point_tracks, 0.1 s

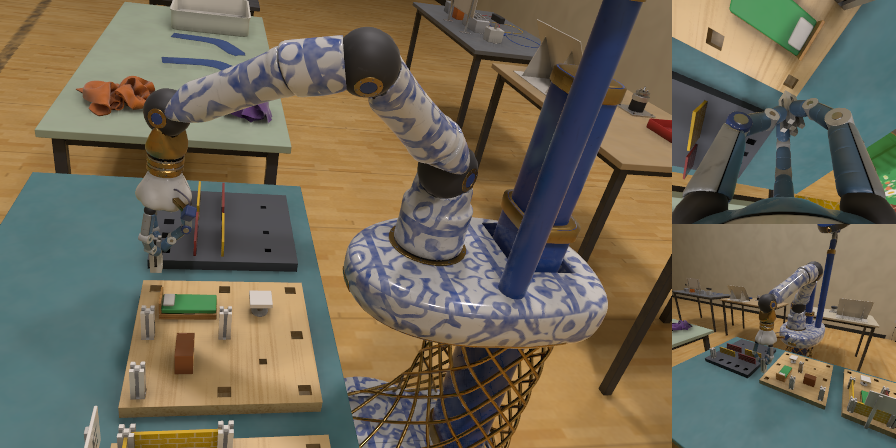R -313 37 1028, -19 85 50, -97 -8 -24, 10, tips 0 -5 144, 15 8 146, -16 8 145. Base. Camera 692, 15 -85 -51
0: (163.4, 184.5, 0.968)
1: (169.1, 243.9, 1.032)
2: (151.9, 242.8, 1.024)
3: (0.000, -0.005, 0.144)
4: (0.015, 0.008, 0.146)
5: (-0.016, 0.008, 0.145)
base: (0.000, 0.000, 0.000)

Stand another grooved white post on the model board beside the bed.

0: (163.5, 196.6, 0.963)
1: (165.4, 255.8, 1.023)
2: (153.7, 255.0, 1.018)
3: (0.000, 0.005, 0.138)
4: (-0.005, -0.002, 0.134)
5: (0.003, 0.000, 0.134)
